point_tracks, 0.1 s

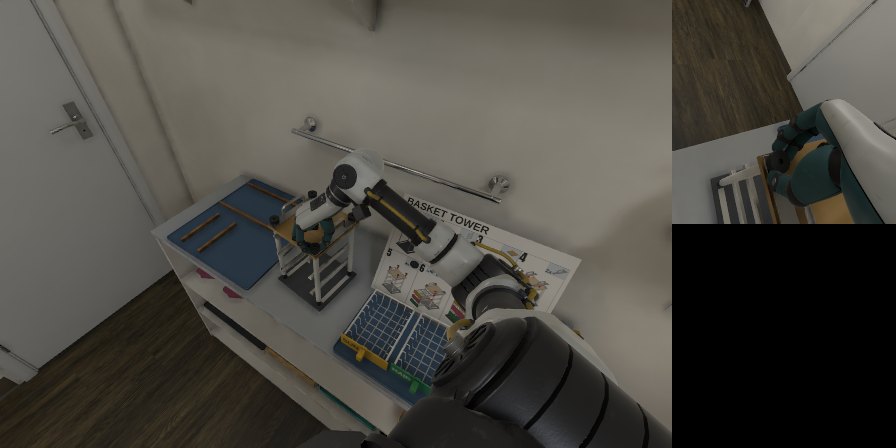R -48 51 725, 0 73 68, -99 8 -8, 17, tips 14 30 124, 23 64 125, 6 62 124, -9 40 62, -20 39 56. Base. Head -43 43. Camera 786, 0 -73 -68
0: (311.4, 205.5, 0.643)
1: (322.3, 244.2, 0.727)
2: (306.3, 245.6, 0.724)
3: (0.014, 0.030, 0.124)
4: (0.023, 0.064, 0.125)
5: (0.006, 0.062, 0.124)
6: (-0.009, 0.040, 0.062)
7: (-0.020, 0.039, 0.056)
base: (0.000, 0.000, 0.000)
head: (-0.751, 0.750)

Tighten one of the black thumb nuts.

0: (311.4, 205.6, 0.642)
1: (318.7, 246.2, 0.721)
2: (309.7, 244.1, 0.726)
3: (0.016, 0.041, 0.121)
4: (0.023, 0.059, 0.124)
5: (0.006, 0.058, 0.123)
6: (-0.010, 0.040, 0.060)
7: (-0.020, 0.040, 0.054)
head: (-0.749, 0.748)
